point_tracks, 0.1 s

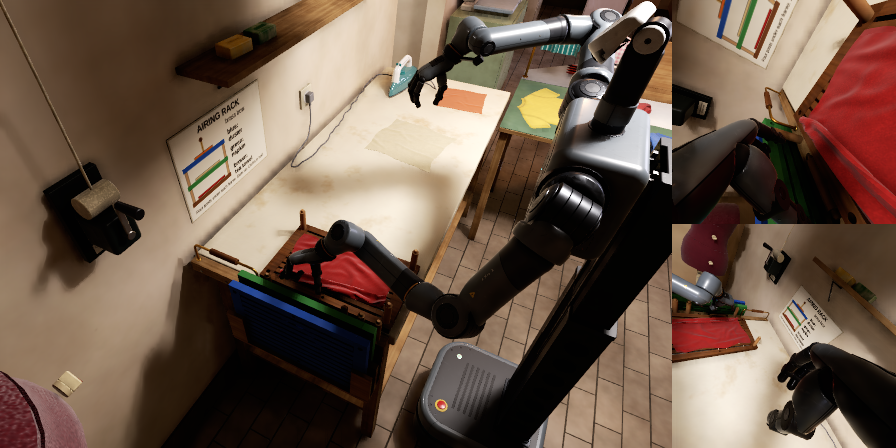R 279 -377 1305, -1 72 69, -99 8 -9, 40, tips 17 19 124, 26 75 125, 6 75 125, -15 75 121. L -106 170 1209, -21 91 36, 93 30 -23, 71, tips 17 13 122, 29 -105 124, 6 -44 75, -13 -40 67. Base. Camera 1885, 0 -72 -69
0: (432.3, 61.7, 1.222)
1: (435.4, 99.8, 1.308)
2: (416.4, 100.8, 1.302)
3: (0.017, 0.019, 0.124)
4: (0.026, 0.075, 0.125)
5: (0.006, 0.075, 0.125)
6: (-0.015, 0.075, 0.121)
10: (305.5, 245.1, 1.166)
11: (312.5, 288.0, 1.199)
12: (283.5, 277.3, 1.219)
13: (0.017, 0.013, 0.122)
14: (0.029, -0.105, 0.124)
15: (0.006, -0.044, 0.075)
16: (-0.013, -0.040, 0.067)
base: (0.000, 0.000, 0.000)

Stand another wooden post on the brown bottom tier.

10: (305.9, 245.3, 1.168)
11: (312.9, 288.2, 1.201)
12: (283.9, 277.5, 1.222)
15: (0.006, -0.044, 0.074)
16: (-0.013, -0.040, 0.066)
